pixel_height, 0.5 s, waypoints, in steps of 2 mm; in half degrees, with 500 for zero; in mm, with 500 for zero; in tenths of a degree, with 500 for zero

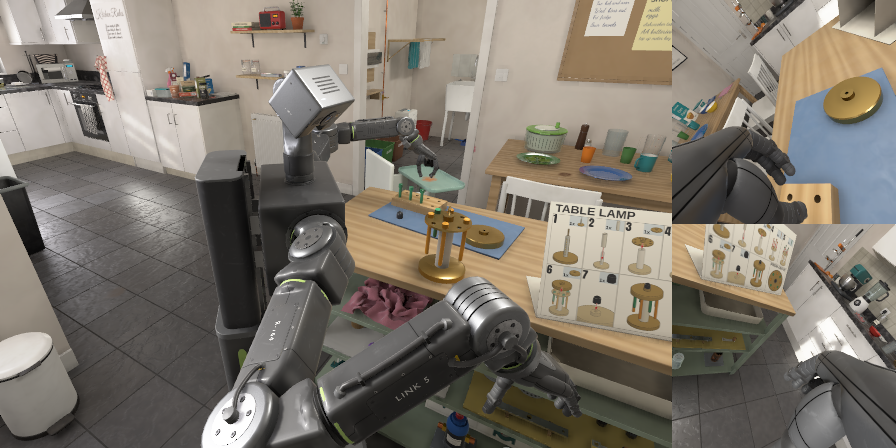R 252 452 344, 0 100 0, 99 0 16, 81, tips 13 -10 103, 18 89 104, 3 90 105, -11 90 102, -24 88 86. L 335 472 1332, 0 100 -1, -100 0 7, 25, tips 13 -21 105, 20 -58 105, 6 -58 105, -8 -34 55, -18 -33 50. Base. Camera 1476, 0 45 89, 100 1 0

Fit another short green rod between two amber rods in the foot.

R522401512 L422181476502487500499t500500500i500501500m500500500r500500500l500500500 B500500500
